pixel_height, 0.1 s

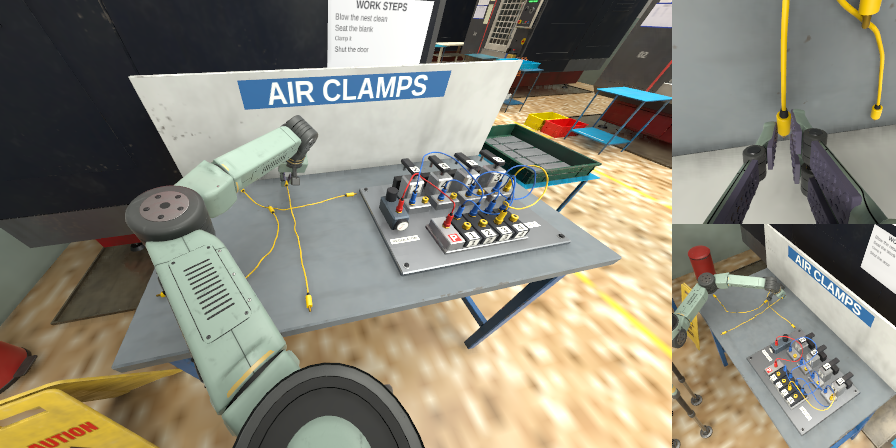R -176 437 682, -35 83 44, -92 -22 -31, 12. Base. Head -4 44. Camera 492, 0 69 72, 100 0 0

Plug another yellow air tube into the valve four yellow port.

R286176064498492497488 B500500500
